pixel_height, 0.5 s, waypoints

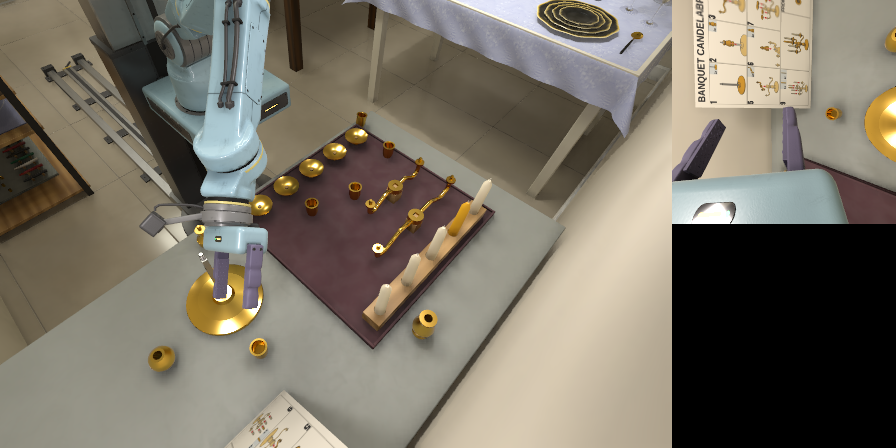R -147 463 213, -4 53 -84, -67 61 42, 72. Camera 684, 2 82 58, 100 -2 0

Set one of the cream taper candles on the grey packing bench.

R310280211491438532500
